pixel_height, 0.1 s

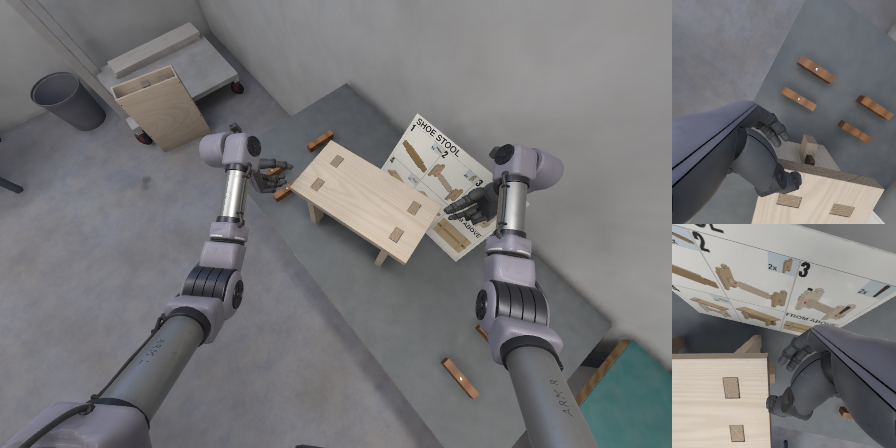R 318 700 309, -83 51 -23, 48 86 16, 46, tips 15 16 124, 23 77 125, 5 77 126, -11 40 66, -27 38 59. L -153 713 440, 84 48 26, 46 -88 12, 47, tips 15 -16 124, 23 -77 125, 5 -78 125, -11 -40 66, -27 -38 60. Base. Camera 950, 0 93 36, 100 0 0

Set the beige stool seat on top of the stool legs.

R454207276500500501499t500500500i500500500r500500500l500500500 L277164265500500500499t500500500i500500500m500500500r500500500l500500500 B500500500
